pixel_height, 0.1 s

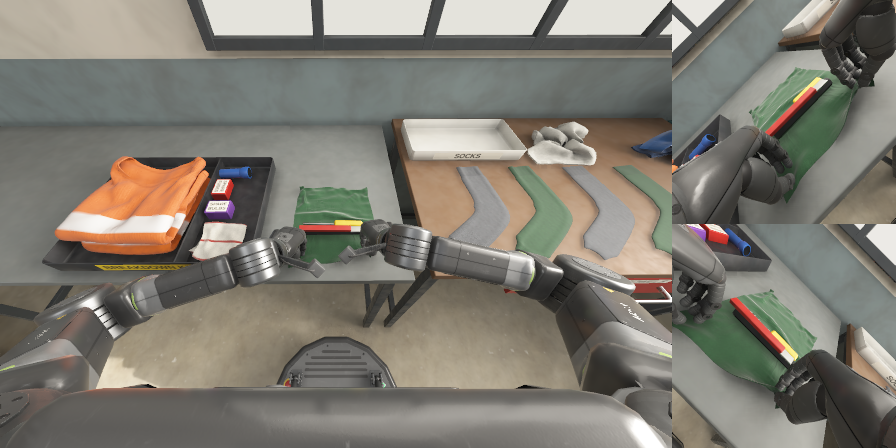R 85 531 288, 0 100 0, -21 0 98, 0, tips 17 44 122, 21 57 126, 4 52 124, -12 48 122, -28 50 109. L -100 540 275, 1 100 4, -20 4 -98, 7, tips 15 -37 124, 21 -58 125, 4 -59 125, -13 -54 122, -28 -55 109. Base. Head 0 52. Camera 562, 0 82 58, 100 0 0

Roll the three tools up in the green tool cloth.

R367249031t505537476i498472486m501490495r500501500l500501500 L298255023500500500515t500509500i500492500m500492500r501491499l500488500 B500500500
